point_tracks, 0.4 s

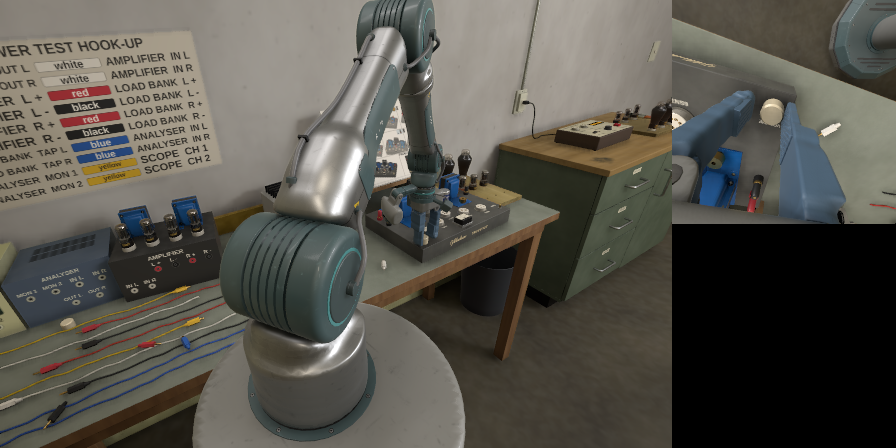R 245 45 984, 7 87 49, -85 31 -42, 37. Base. Camera 589, -7 -87 -49
0: (421.1, 201.6, 0.925)
1: (425.9, 235.3, 0.996)
2: (411.3, 241.7, 0.972)
base: (0.000, 0.000, 0.000)

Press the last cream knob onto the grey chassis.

0: (420.1, 197.1, 0.917)
1: (425.1, 231.4, 0.988)
2: (410.3, 237.8, 0.964)
